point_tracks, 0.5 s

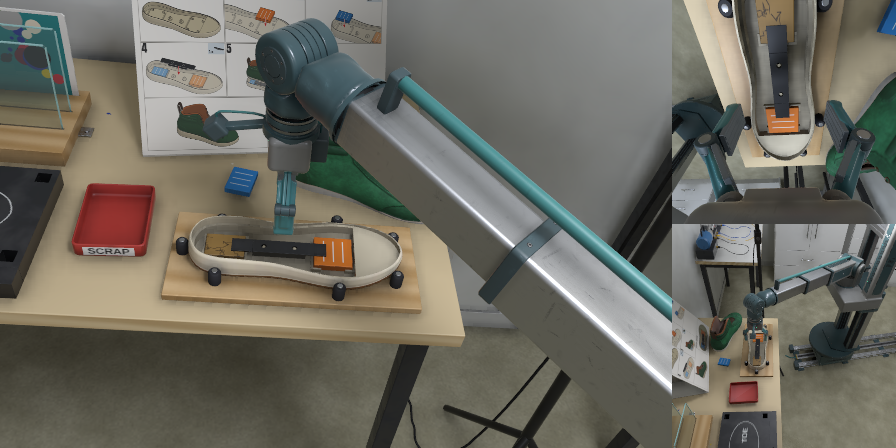R -70 -26 874, -12 71 70, -2 -70 71, 82. Camera 1509, 12 -71 -69
0: (289.7, 133.1, 0.790)
1: (282.2, 230.9, 0.838)
2: (285.3, 179.3, 0.911)

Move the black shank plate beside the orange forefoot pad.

0: (285.8, 159.8, 0.814)
1: (279.2, 240.6, 0.878)
2: (280.6, 213.3, 0.916)
